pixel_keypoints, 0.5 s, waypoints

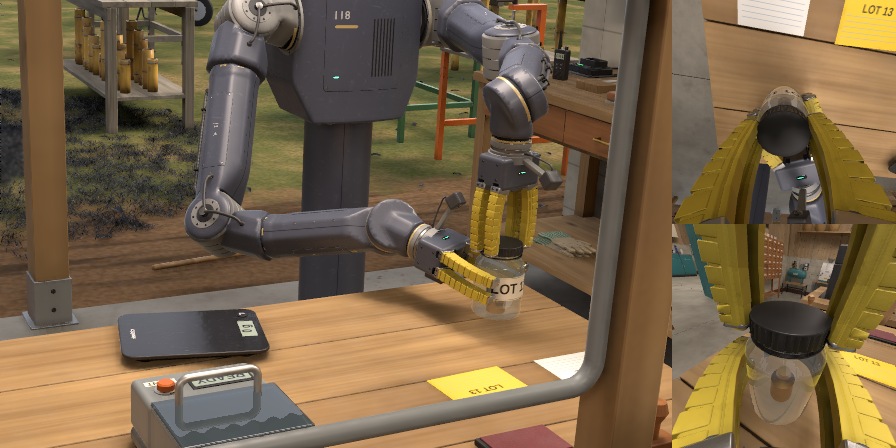R 275 96 1801, 77 38 -52, -62 21 -76, 74. L 265 35 1794, -4 95 30, -75 16 -64, 59. Camera 693, 4 -95 -29

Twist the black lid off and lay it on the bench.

R609543500680578496657596504 L670424500658540498669523502
